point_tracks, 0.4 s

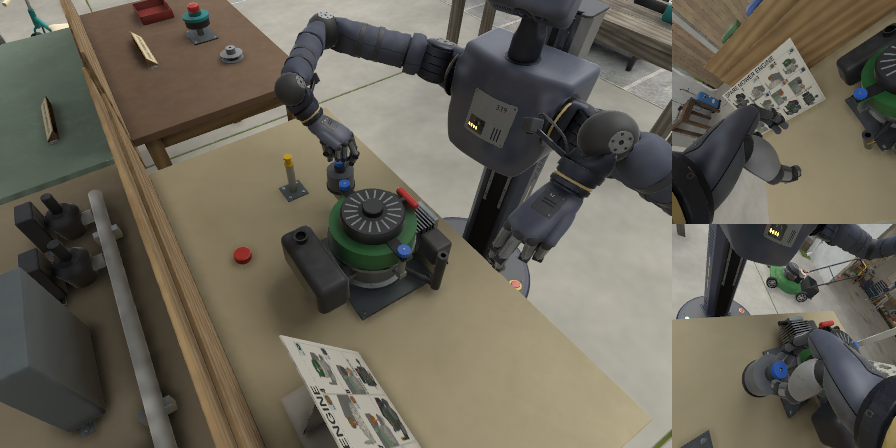R 8 -171 1052, 5 65 76, 95 22 -24, 33, tips 15 23 124, 24 71 125, 7 71 125, -10 40 66, -21 39 59. L 302 44 688, 5 64 76, 79 -49 36, 63, tips 15 -8 124, 24 -85 125, 6 -85 125, -10 -40 66, -21 -39 60. Base. Camera 1639, -4 -65 -76
0: (336.0, 119.3, 0.960)
1: (328.5, 156.1, 1.058)
2: (347.7, 159.7, 1.045)
3: (0.015, 0.023, 0.124)
4: (0.024, 0.071, 0.125)
5: (0.007, 0.071, 0.125)
6: (-0.010, 0.040, 0.066)
7: (-0.021, 0.039, 0.059)
10: (534.5, 201.0, 0.596)
11: (526.1, 236.7, 0.703)
12: (495.7, 261.6, 0.673)
13: (0.015, -0.008, 0.124)
14: (0.024, -0.085, 0.125)
15: (0.006, -0.085, 0.125)
16: (-0.010, -0.040, 0.066)
17: (-0.021, -0.039, 0.060)
base: (0.000, 0.000, 0.000)

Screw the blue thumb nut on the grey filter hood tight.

0: (336.3, 120.2, 0.960)
1: (330.0, 161.8, 1.045)
2: (346.3, 155.5, 1.059)
3: (0.015, 0.026, 0.124)
4: (0.024, 0.067, 0.125)
5: (0.007, 0.067, 0.125)
6: (-0.010, 0.040, 0.065)
10: (534.7, 200.9, 0.596)
11: (526.2, 236.7, 0.703)
12: (495.8, 261.5, 0.673)
14: (0.024, -0.086, 0.125)
15: (0.006, -0.086, 0.125)
17: (-0.021, -0.039, 0.059)
